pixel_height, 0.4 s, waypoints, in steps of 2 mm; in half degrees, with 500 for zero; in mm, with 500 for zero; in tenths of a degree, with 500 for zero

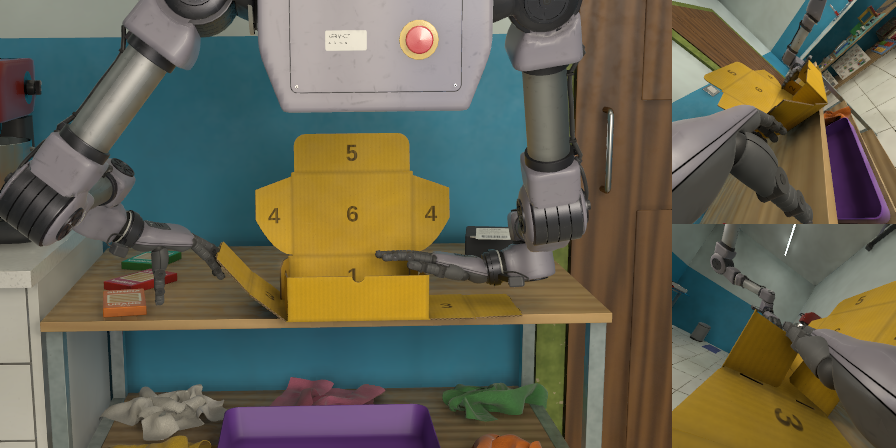R 140 478 1792, -68 73 -6, -73 -67 9, 29, tips 55 104 74, 30 143 97, 5 154 102, -20 144 98, -44 123 84. L -259 431 1748, 25 92 31, -87 35 -34, 96, tips 15 11 123, 26 -102 125, 5 -99 126, -16 -105 122, -40 -101 104. Base. Camera 1309, 0 18 98, 100 1 0

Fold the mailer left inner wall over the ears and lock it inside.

R416308410497500499503t505498500i500500500m500500500r500500500l502494507 L217254464510517495483t500491501i500509500m500509499r500508500l501505503 B500500500
